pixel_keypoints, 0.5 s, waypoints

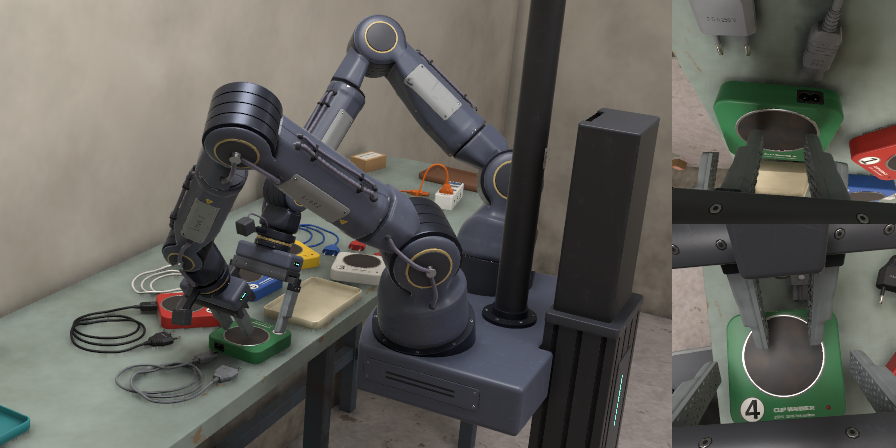R -143 157 1831, -28 96 -4, -84 -22 49, 109. L -167 169 1807, 26 63 73, -84 -22 49, 34. Camera 813, 6 -94 -33

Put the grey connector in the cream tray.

R386548448394657479369645459 L297543489314602490338614490
